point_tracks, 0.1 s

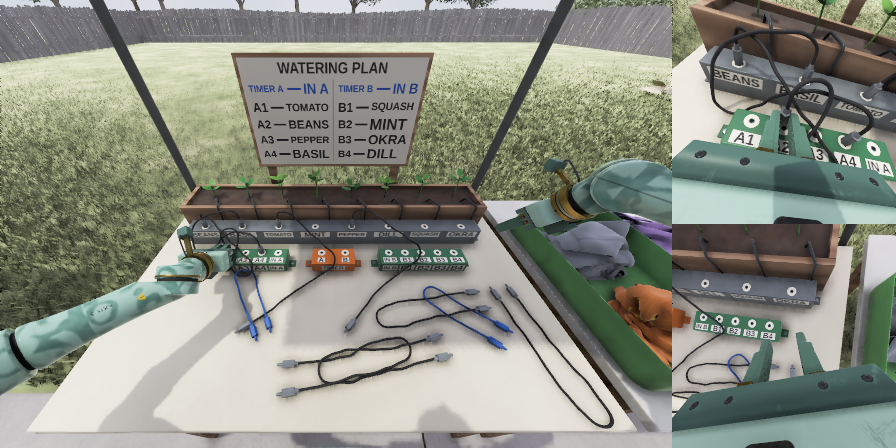R 425 2 550, -16 30 94, 94 -24 24, 34. L -332 71 662, -4 -22 97, 100 -2 4, 13. Base. Head 0 43. Camera 574, 0 -73 -68
0: (562.8, 205.3, 0.437)
1: (499.9, 226.5, 0.543)
2: (516.5, 221.2, 0.556)
10: (200.4, 263.0, 0.545)
11: (228.1, 246.9, 0.662)
12: (216.8, 247.2, 0.661)
base: (0.000, 0.000, 0.000)
head: (-0.002, 0.750)

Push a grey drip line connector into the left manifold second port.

0: (562.1, 205.1, 0.438)
1: (499.4, 226.3, 0.544)
2: (516.0, 221.1, 0.557)
10: (201.5, 262.8, 0.550)
11: (226.5, 247.1, 0.668)
12: (219.6, 247.2, 0.667)
base: (0.000, 0.000, -0.001)
